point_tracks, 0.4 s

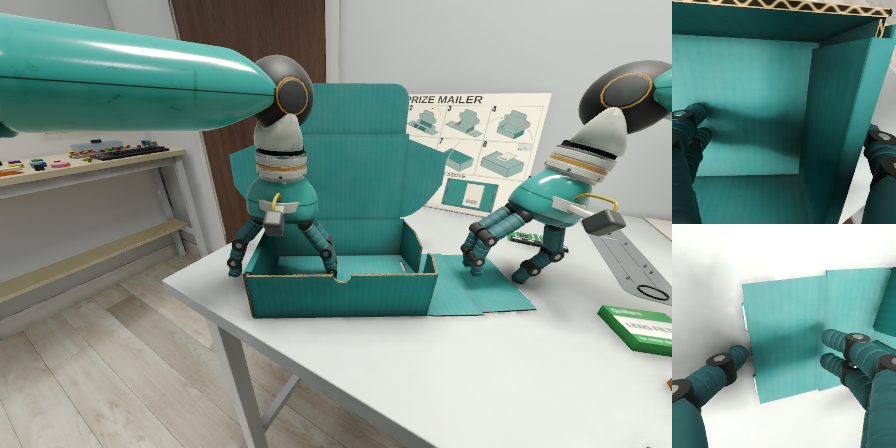R 242 66 366, -29 85 44, -96 -25 -15, 63, tips 0 -40 145, 12 40 146, -12 40 146. L -78 70 370, -8 89 45, -100 -6 -5, 126, tips 0 73 145, 12 -72 146, -12 -72 146. Base. Head -3 27. Camera 252, 0 -89 -45
0: (552.5, 194.9, 0.314)
1: (521.1, 273.6, 0.372)
2: (473.5, 261.1, 0.360)
3: (0.000, -0.040, 0.145)
4: (0.012, 0.040, 0.146)
5: (-0.012, 0.040, 0.146)
10: (281.7, 194.6, 0.316)
11: (234.2, 267.1, 0.367)
12: (331.9, 272.1, 0.374)
13: (0.000, 0.073, 0.145)
14: (0.012, -0.072, 0.146)
15: (-0.012, -0.072, 0.146)
base: (0.000, 0.000, 0.000)
head: (-0.052, 0.471)

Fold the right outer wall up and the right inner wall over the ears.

0: (544.7, 198.5, 0.317)
1: (514.9, 276.1, 0.376)
2: (467.1, 263.5, 0.363)
3: (0.000, -0.041, 0.145)
10: (287.9, 206.3, 0.322)
11: (234.7, 273.5, 0.369)
12: (330.5, 282.8, 0.381)
13: (0.000, 0.073, 0.146)
14: (0.012, -0.065, 0.149)
15: (-0.012, -0.072, 0.147)
